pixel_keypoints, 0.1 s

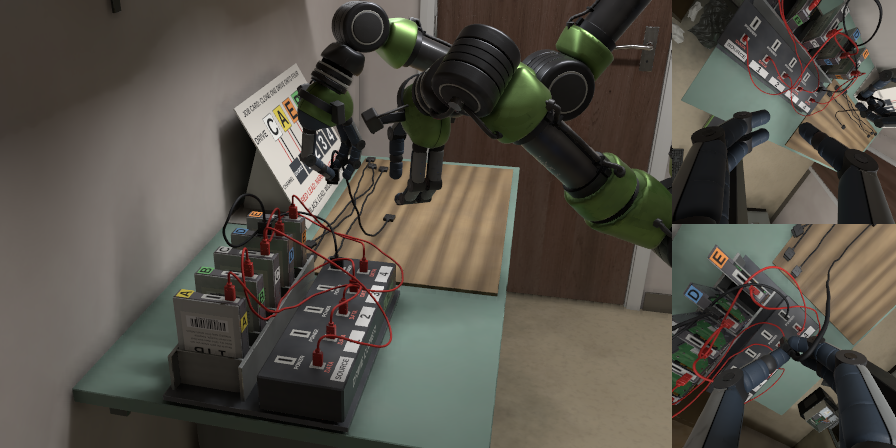R -10 -83 1184, 6 84 54, 84 -33 43, 3, tips 0 -1 142, 12 12 143, -12 25 147. L 90 -56 979, -17 70 70, -30 -71 64, 31, tips 0 25 145, 12 -23 147, -12 -23 146. Base. Camera 690, -2 -90 -43

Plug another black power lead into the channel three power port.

R482317471491426470500420469t500522485i500470483m500500500 L588328501t500500500i500500500m500500500 B500500500
